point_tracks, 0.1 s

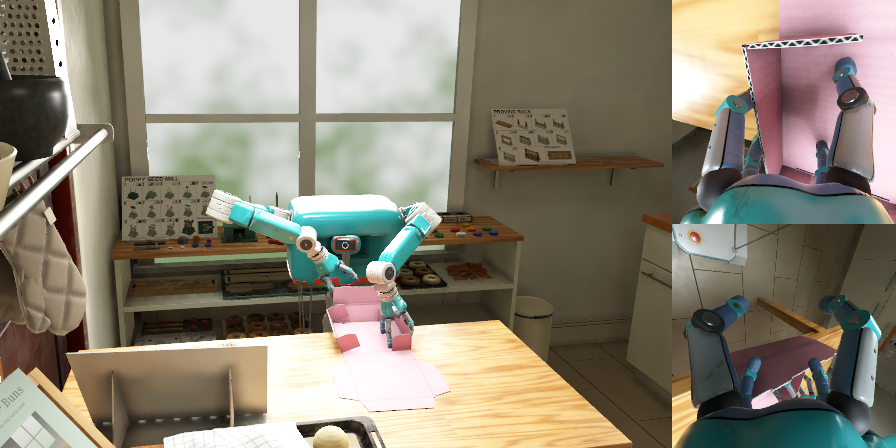R 23 203 2192, 56 72 41, 78 -29 -56, 96, tips 0 -55 123, 54 0 123, 0 55 123, -52 0 123. L 206 340 2009, 32 90 30, -57 44 -70, 87, tips 0 71 124, 29 0 126, 0 -29 126, -73 0 123. Base. Camera 891, 2 -96 -27
0: (321.6, 257.9, 2.142)
1: (328.5, 286.1, 2.224)
2: (355.0, 278.1, 2.159)
3: (0.000, -0.055, 0.123)
4: (0.054, 0.000, 0.123)
5: (0.000, 0.055, 0.123)
6: (-0.052, 0.000, 0.123)
10: (389.0, 298.1, 1.973)
11: (391.8, 340.5, 1.972)
12: (408.6, 321.6, 2.046)
13: (0.000, 0.071, 0.124)
14: (0.029, 0.000, 0.126)
15: (0.000, -0.029, 0.126)
16: (-0.073, 0.000, 0.123)
base: (0.000, 0.000, 0.000)

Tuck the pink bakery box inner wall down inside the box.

0: (316.6, 265.0, 2.137)
1: (323.4, 293.6, 2.217)
2: (349.6, 286.6, 2.149)
4: (0.055, 0.000, 0.123)
6: (-0.053, 0.000, 0.124)
10: (387.1, 302.5, 1.978)
11: (391.3, 344.8, 1.977)
12: (407.8, 325.0, 2.051)
13: (0.000, 0.074, 0.123)
14: (0.027, 0.000, 0.126)
15: (0.000, -0.027, 0.126)
16: (-0.072, 0.000, 0.123)
